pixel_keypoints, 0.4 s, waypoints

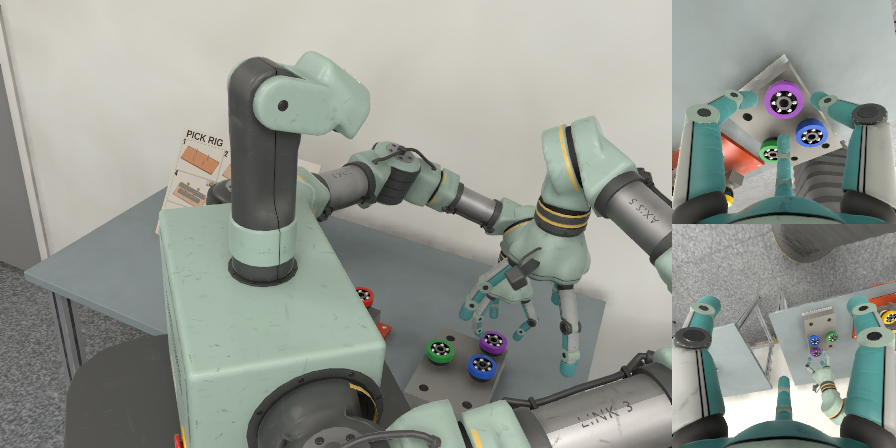R 252 128 837, -7 85 51, -31 -51 80, 142, tips 0 -82 147, 71 41 147, -71 41 147. L 331 210 1325, -7 85 52, 84 33 -43, 68, tips 0 42 146, 36 -21 146, -36 -21 146. Base. Camera 971, 6 -85 -52

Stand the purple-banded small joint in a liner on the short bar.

R714530500 L667600514672680517642660510t500489500i490506500m510506500 B500500500
